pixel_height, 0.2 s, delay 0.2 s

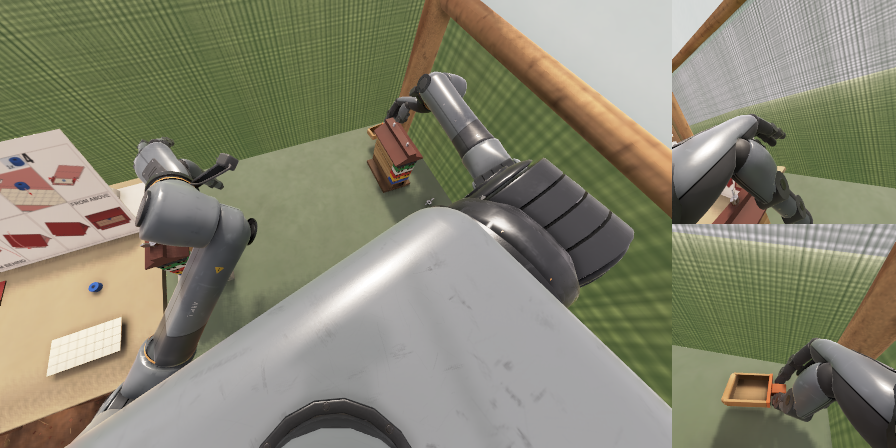R 193 585 659, -44 87 -20, -17 14 98, 1, tips 17 34 124, 25 59 125, 6 45 64, -13 42 57. L -291 360 294, -11 82 56, 78 42 -46, 96, tips 17 13 122, 29 -106 123, 6 -107 125, -18 -107 121. Base. Camera 642, 0 91 42, 100 0 0

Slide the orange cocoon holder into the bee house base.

R404130068500551500499t503514496i499487495m500500499r500501499 L190165282m500500500 B500500500
